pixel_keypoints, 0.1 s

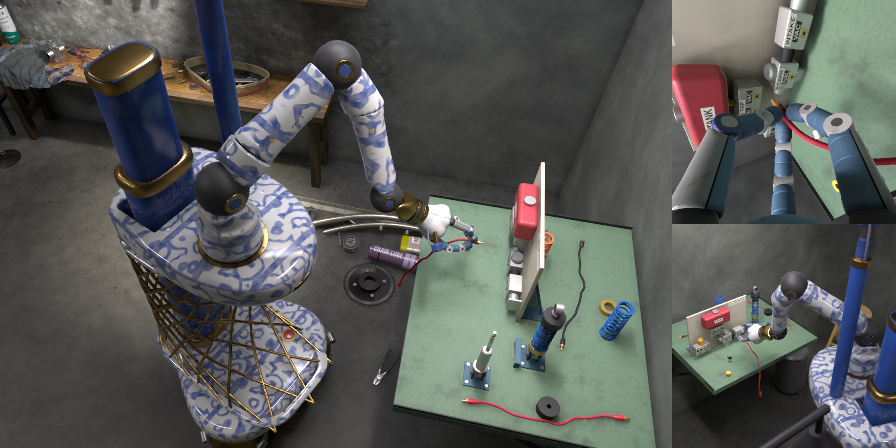R 324 37 1443, 84 39 38, -47 18 86, 6, tips 0 -11 146, 11 5 147, -9 5 147. Base. Camera 1923, 0 -64 -77

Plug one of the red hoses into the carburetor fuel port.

R596519535639541529635543524t500504498i491496496m508496496 B500500500
